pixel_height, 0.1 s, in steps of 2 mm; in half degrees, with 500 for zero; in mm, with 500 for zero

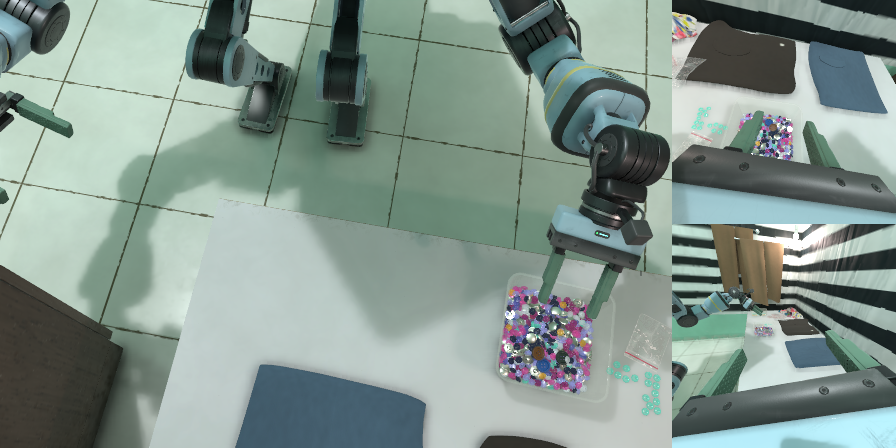R -375 671 349, 91 7 -42, -38 -28 -88, 110. L 314 829 211, -25 62 -75, -95 0 32, 56. Camera 1376, 0 93 36, 100 1 0

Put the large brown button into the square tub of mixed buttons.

done
